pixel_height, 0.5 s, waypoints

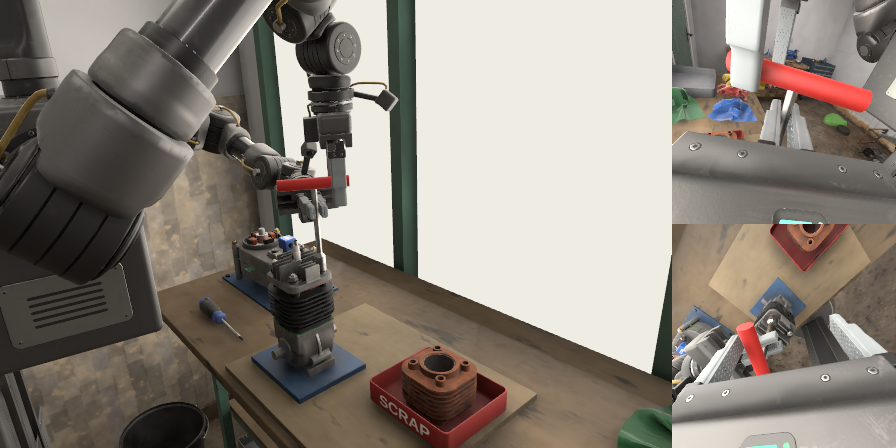R -11 199 757, 0 100 0, 7 0 -100, 110. L -47 243 781, 25 0 -97, -97 0 -25, 10. Base. Camera 565, -2 32 95, 100 6 0

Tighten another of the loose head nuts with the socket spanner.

R314184365499501500433 L316210323500500500499 B500500500
